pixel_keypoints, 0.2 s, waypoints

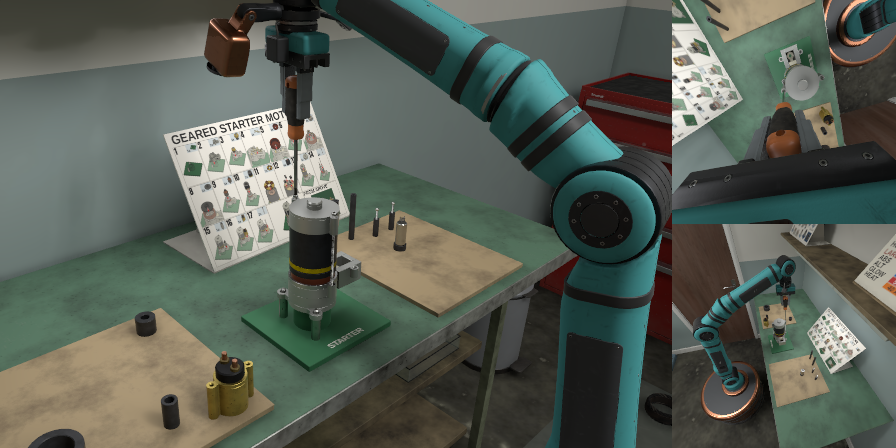R -64 -185 970, -4 90 44, 60 37 -71, 31. Base. Camera 654, 4 -90 -44

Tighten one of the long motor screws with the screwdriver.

R459211500458322501459333500 B500500500
